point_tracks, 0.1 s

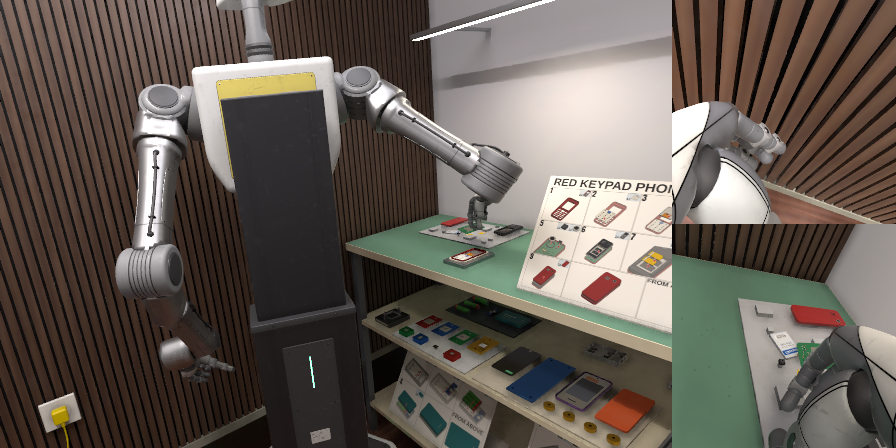R 458 15 1388, -12 96 23, 0 -24 97, 7, tips 17 34 122, 18 68 123, 7 47 80, -11 43 71. L -357 439 1263, 64 45 63, 77 -31 -56, 104, tips 9 10 133, 25 -112 135, 6 -113 135, -11 -113 131. Base. Camera 1319, -11 -96 -25
0: (479.8, 192.0, 1.360)
1: (473.8, 228.4, 1.375)
2: (471.1, 226.4, 1.401)
3: (0.017, 0.034, 0.122)
4: (0.018, 0.068, 0.123)
5: (0.007, 0.047, 0.080)
6: (-0.011, 0.043, 0.071)
10: (183.1, 358.2, 1.187)
11: (230.2, 365.4, 1.228)
12: (205.3, 370.2, 1.297)
13: (0.009, 0.010, 0.133)
14: (0.025, -0.112, 0.135)
15: (0.006, -0.113, 0.135)
16: (-0.011, -0.113, 0.131)
base: (0.000, 0.000, 0.000)

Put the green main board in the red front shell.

0: (482.5, 189.5, 1.386)
1: (474.3, 224.7, 1.407)
2: (473.0, 222.6, 1.434)
4: (0.018, 0.069, 0.123)
5: (0.007, 0.047, 0.081)
10: (183.2, 358.1, 1.188)
11: (230.3, 365.4, 1.228)
12: (205.4, 370.2, 1.297)
